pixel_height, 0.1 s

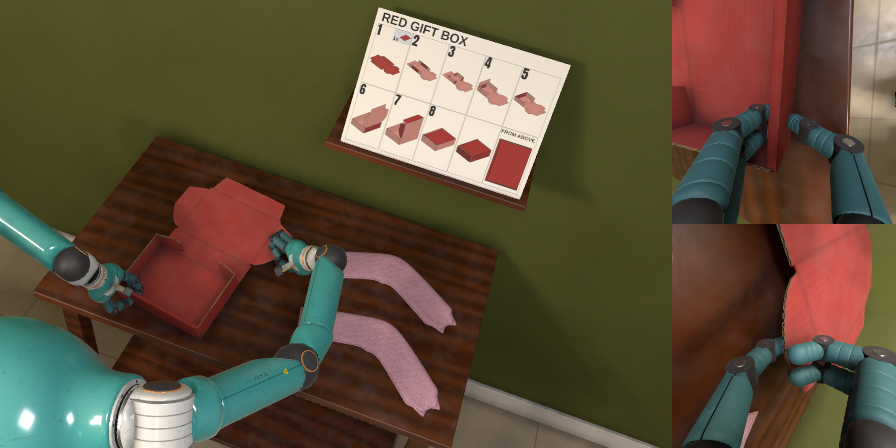R 33 1418 1136, -51 67 53, -46 -74 49, 0, tips 0 0 145, 12 11 108, -12 12 108. L -297 1425 985, 39 87 30, -39 45 -80, 2, tips 0 11 143, 12 -9 147, -12 -8 147. Base. Camera 1455, 10 74 66, 99 -13 0

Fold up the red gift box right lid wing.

R274255036500500500500t500500501i500501500m500501500 L131296028500500500498t500479490i500531480m500526485 B500500500
